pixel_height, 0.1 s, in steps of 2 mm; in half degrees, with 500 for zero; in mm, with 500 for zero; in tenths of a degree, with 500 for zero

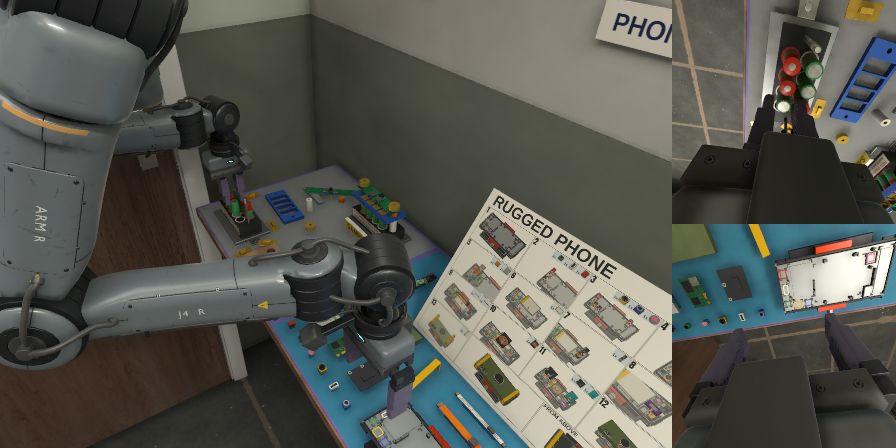R 46 571 389, 0 100 0, 51 0 -86, 94. L -255 605 915, 0 100 0, 86 0 51, 24. Base. Camera 1497, -1 60 80, 100 2 0

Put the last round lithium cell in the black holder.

R374378463 L232194448 B500500500
